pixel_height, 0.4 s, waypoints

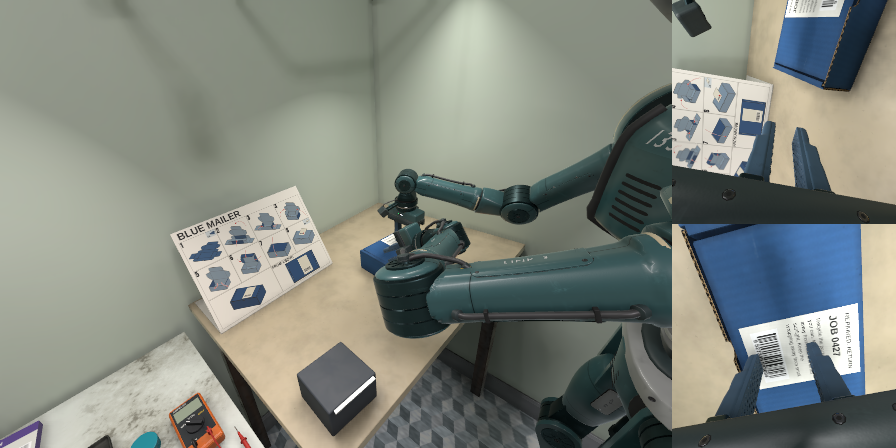R 178 527 857, -1 100 3, -62 -3 79, 46. L 104 459 682, -50 57 65, 36 82 -45, 19. Base. Camera 615, -4 46 89, 100 10 0

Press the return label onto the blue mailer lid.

R413216152500500500543 L390253156501500501551 B500500500
